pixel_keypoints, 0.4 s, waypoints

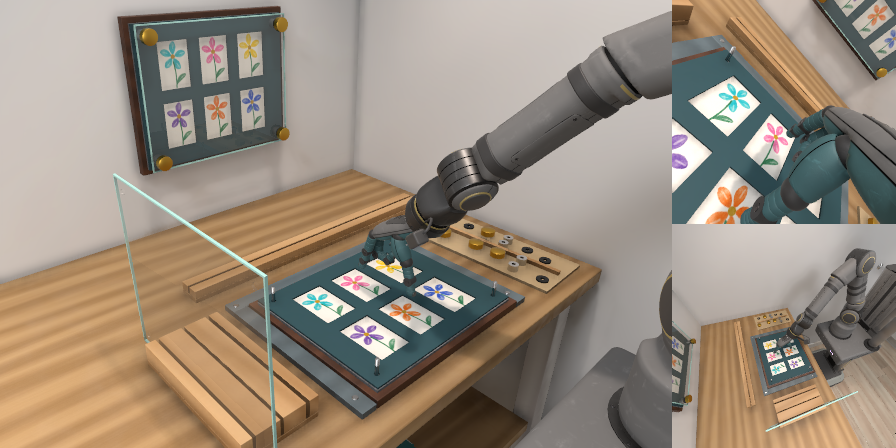R 75 79 841, -4 90 44, -68 -35 65, 60, tips 12 -10 103, 13 89 104, 5 36 64. Base. Camera 511, 2 -89 -45

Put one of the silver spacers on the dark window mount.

R587445565594558572573538553t500521501i500482501m500500498 B500500500
